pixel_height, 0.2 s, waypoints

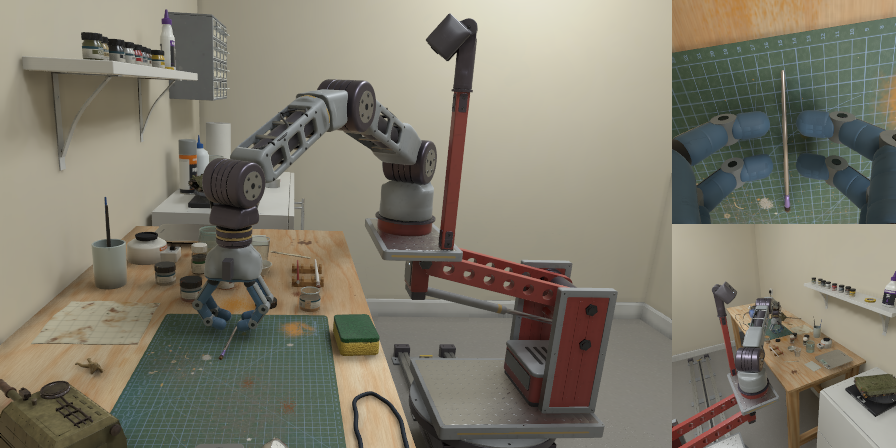R -158 404 831, 0 100 0, 100 0 -4, 18, tips 18 -17 131, 18 17 131, -18 17 130, -18 -17 130. Base. Camera 420, 1 25 97, 100 -5 0

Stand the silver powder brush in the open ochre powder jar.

R233327011500501500499t500499500i500500500m500500501r500500501 B500500500
